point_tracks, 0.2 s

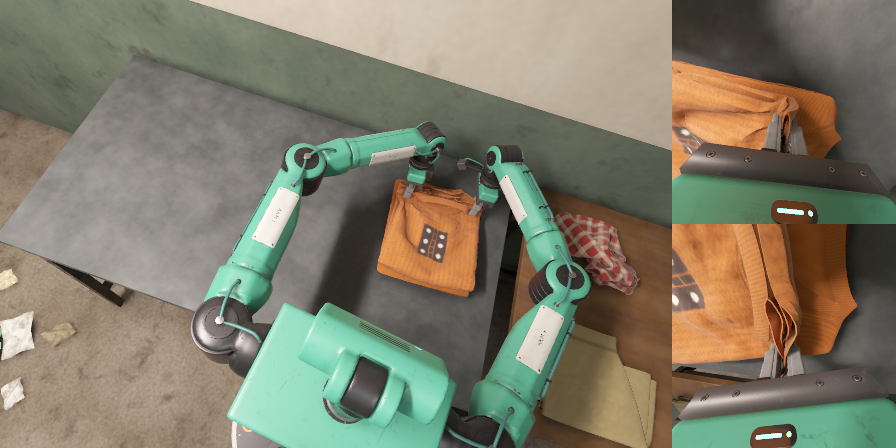R 415 -42 1288, -15 63 76, 22 -73 65, 9. L 219 -96 1296, -15 63 77, 23 -73 64, 8. Base. Camera 1175, 8 -42 -90
0: (489.3, 180.8, 1.197)
1: (472.4, 212.4, 1.278)
2: (472.5, 205.5, 1.297)
10: (418.8, 162.3, 1.204)
11: (407.7, 188.2, 1.305)
12: (406.5, 194.5, 1.287)
base: (0.000, 0.000, 0.000)

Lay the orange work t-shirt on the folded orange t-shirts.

0: (488.9, 179.4, 1.202)
1: (472.3, 210.4, 1.286)
2: (472.4, 204.5, 1.302)
10: (419.3, 160.8, 1.211)
11: (407.9, 187.2, 1.310)
12: (407.0, 192.8, 1.294)
